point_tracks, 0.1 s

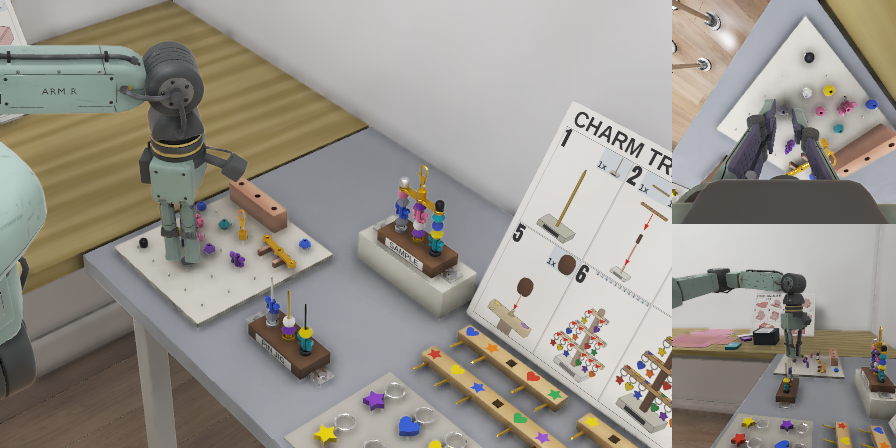R -198 24 1425, -2 79 61, 13 -60 79, 21. Base. Camera 935, 2 -79 -61
0: (178.2, 165.6, 1.352)
1: (180.9, 250.4, 1.409)
2: (188.2, 231.5, 1.441)
base: (0.000, 0.000, 0.000)

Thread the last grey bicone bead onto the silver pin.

0: (178.5, 167.7, 1.353)
1: (181.2, 252.2, 1.410)
2: (188.5, 233.3, 1.442)
